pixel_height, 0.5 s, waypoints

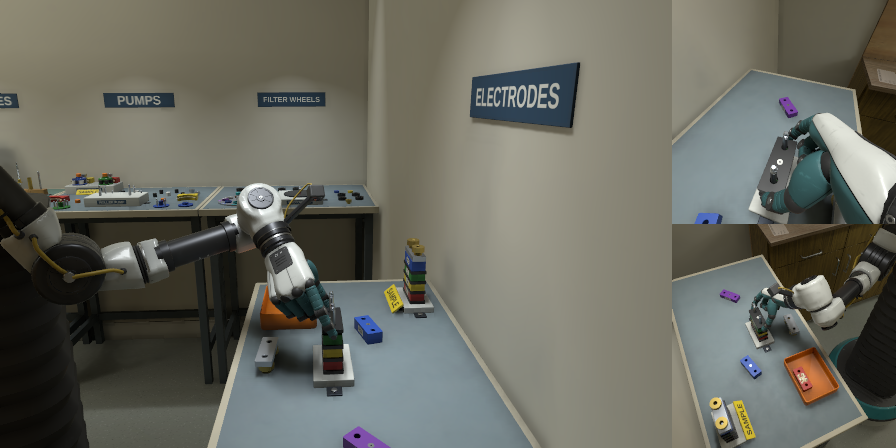R -12 340 692, 53 84 4, 5 1 -100, 51, tips 15 3 124, 15 93 126, 6 45 63, -10 43 56, -22 42 51. Base. Camera 432, 0 26 97, 100 0 0

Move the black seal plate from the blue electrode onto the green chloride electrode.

R328319087500500500506t500495500i500505500m500500500r500500500l500500500 B500500500
